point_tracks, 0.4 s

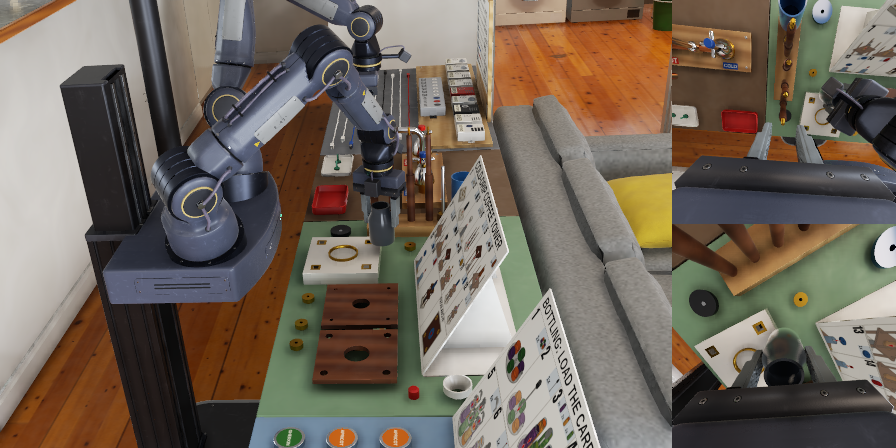R 104 -12 1783, 8 88 47, 89 15 -44, 58. L 79 -249 1825, 6 89 46, -7 46 -88, 34. Base. Camera 933, -7 -88 -46
0: (377.6, 170.3, 1.727)
1: (365.0, 215.4, 1.800)
2: (395.9, 220.5, 1.766)
10: (366.2, 67.4, 1.770)
11: (368.2, 121.2, 1.801)
12: (369.0, 113.3, 1.849)
base: (0.000, 0.000, 0.000)

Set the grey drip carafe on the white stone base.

0: (340.5, 175.0, 1.723)
1: (330.8, 220.3, 1.793)
2: (357.7, 225.0, 1.763)
10: (366.3, 67.2, 1.770)
11: (368.2, 121.0, 1.802)
12: (369.0, 113.1, 1.849)
